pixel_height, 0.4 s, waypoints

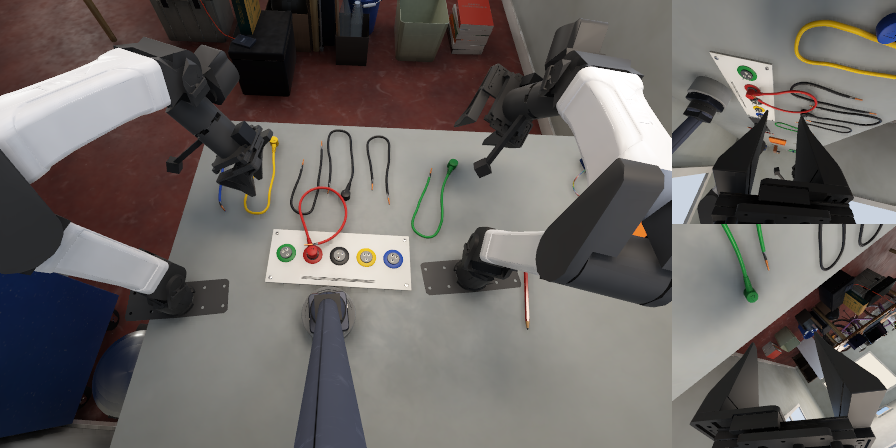R 283 489 445, -19 78 60, -88 -41 25, 75. L -162 508 333, 55 82 -18, 17 10 98, 40. Camera 624, 0 90 44, 100 0 0

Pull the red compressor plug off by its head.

L292217091508578494501
